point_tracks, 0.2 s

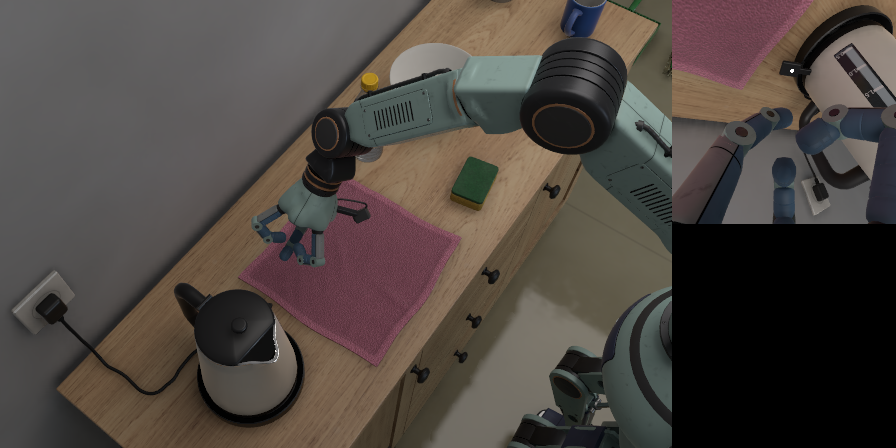R -84 49 1199, -38 73 56, -37 44 -82, 10, tips 0 0 147, 17 10 109, -17 10 108. Camera 1192, -2 -51 -86
0: (311.0, 198.4, 1.131)
1: (288.4, 248.4, 1.211)
2: (280.8, 256.8, 1.187)
3: (0.000, 0.000, 0.147)
4: (0.017, 0.010, 0.109)
5: (-0.017, 0.010, 0.108)

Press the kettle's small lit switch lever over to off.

0: (304.8, 197.0, 1.150)
1: (285.8, 249.5, 1.227)
2: (276.5, 256.4, 1.203)
5: (-0.016, 0.009, 0.108)
